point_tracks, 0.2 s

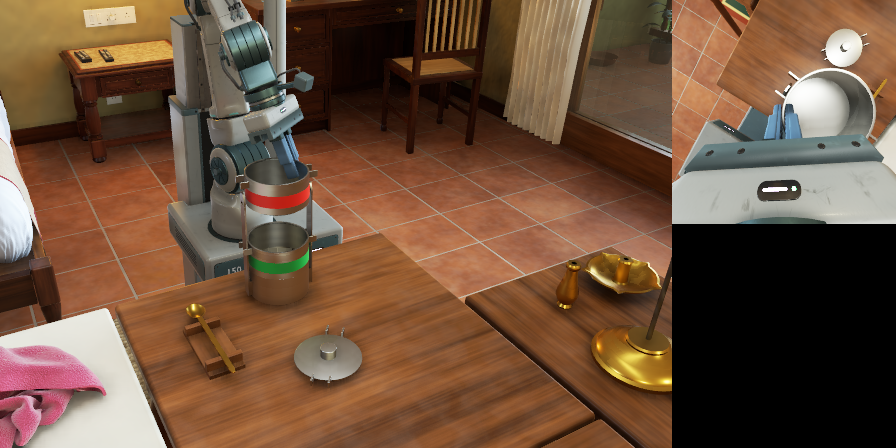R -75 -95 1177, 33 89 33, -41 44 -80, 4. Base. Camera 1530, 2 -87 -50
0: (267.9, 104.5, 1.138)
1: (295.6, 166.4, 1.187)
2: (289.2, 171.6, 1.168)
base: (0.000, 0.000, 0.000)

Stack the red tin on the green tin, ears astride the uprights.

0: (268.1, 116.5, 1.150)
1: (294.9, 177.8, 1.197)
2: (289.6, 182.2, 1.181)
